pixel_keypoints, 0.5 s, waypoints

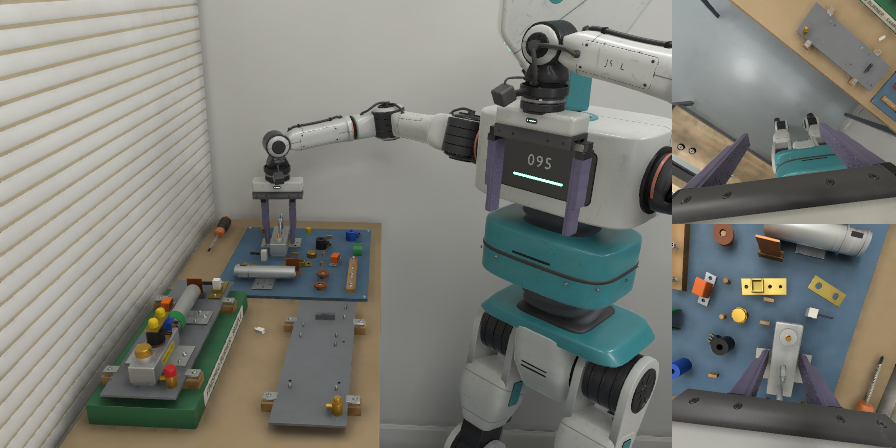R -150 38 1628, 1 93 37, -100 0 1, 55. L 304 -15 953, 0 93 37, -65 -28 71, 128. Base. Camera 664, 0 -93 -37

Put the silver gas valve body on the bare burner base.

R442457500454520500434520500 L700373500 B500500500
